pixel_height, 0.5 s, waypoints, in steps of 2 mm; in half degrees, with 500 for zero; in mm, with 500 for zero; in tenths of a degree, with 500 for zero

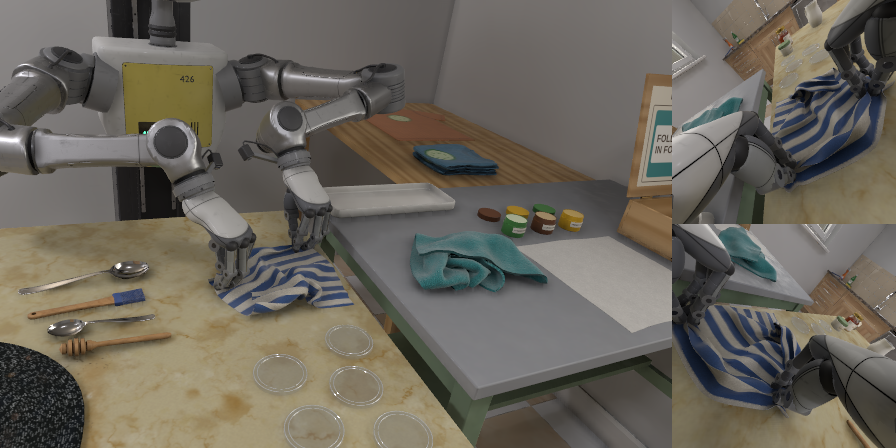R -121 469 719, 0 100 0, 85 0 -53, 0, tips 17 42 135, 27 53 136, 6 53 135, -12 52 132. L -11 469 860, -1 100 0, -65 0 76, 0, tips 17 -39 135, 25 -51 135, 6 -52 135, -11 -51 131. Base. Camera 1245, 6 44 90, 99 -13 0

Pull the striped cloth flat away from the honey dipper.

R229262402500499501500t502521492i495488495m500495497r500500500 L300232401500500500500t502479493i497509497m500506497r500500500 B500500500
